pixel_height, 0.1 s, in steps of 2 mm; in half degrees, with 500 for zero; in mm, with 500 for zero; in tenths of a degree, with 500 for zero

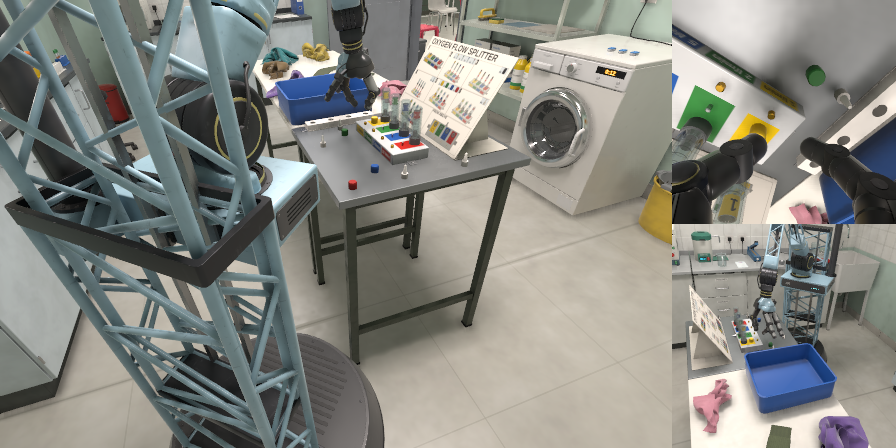R 63 378 1187, 13 97 23, -78 -4 62, 31, tips 0 -28 176, 30 118 162, 0 26 178, -30 118 163. Base. Camera 1290, -3 60 80, 100 5 0

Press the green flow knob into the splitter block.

R349105450500456501499t500500501i500505495m500500500r500505496 B500500500
